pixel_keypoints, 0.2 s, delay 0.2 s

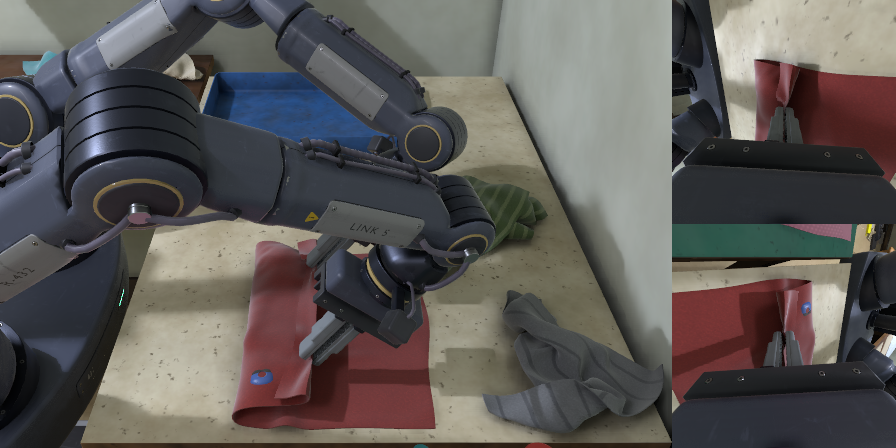R -24 140 773, -60 64 47, -80 -49 -35, 6. L -22 46 903, -60 65 47, 80 49 35, 2. Base. Camera 611, 0 -81 -59

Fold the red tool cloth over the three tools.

R565615519496708512483695513 L555485517499574512484559510
